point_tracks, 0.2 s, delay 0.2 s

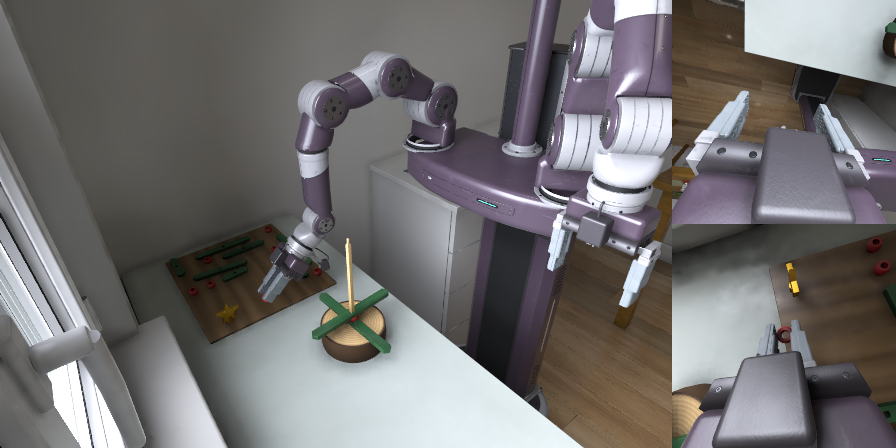R -169 170 1050, -58 81 9, -49 -43 76, 21. L 367 76 616, 6 85 52, -58 -39 72, 94. Base. Camera 1529, -6 -85 -52
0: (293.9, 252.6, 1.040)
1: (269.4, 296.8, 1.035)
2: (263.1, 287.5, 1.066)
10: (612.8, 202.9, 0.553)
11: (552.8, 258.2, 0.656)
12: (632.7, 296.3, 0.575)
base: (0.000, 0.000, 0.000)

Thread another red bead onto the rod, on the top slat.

0: (310.4, 228.1, 0.978)
1: (286.5, 275.9, 0.969)
2: (279.0, 268.9, 0.993)
10: (613.3, 202.9, 0.553)
11: (553.1, 258.2, 0.656)
12: (633.2, 296.4, 0.575)
